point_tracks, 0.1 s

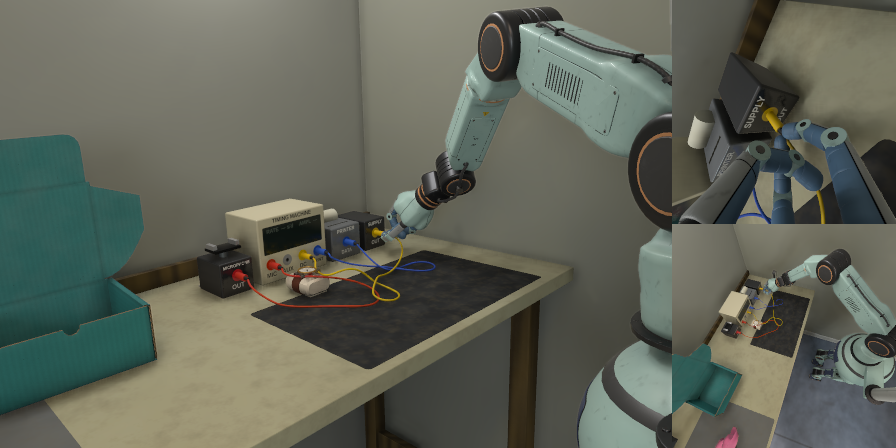R 122 23 1309, -49 51 70, 48 84 -27, 13, tips 0 28 101, 8 2 142, -7 2 141. Base. Camera 391, -5 -97 -24
0: (416.3, 205.6, 1.224)
1: (382.7, 226.7, 1.313)
2: (389.7, 238.5, 1.304)
3: (0.000, 0.028, 0.101)
4: (0.008, 0.002, 0.142)
5: (-0.007, 0.002, 0.141)
base: (0.000, 0.000, 0.000)

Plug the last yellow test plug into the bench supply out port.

0: (413.8, 204.8, 1.229)
1: (380.3, 225.5, 1.318)
2: (387.7, 237.9, 1.309)
4: (-0.009, -0.004, 0.131)
5: (0.009, -0.003, 0.130)
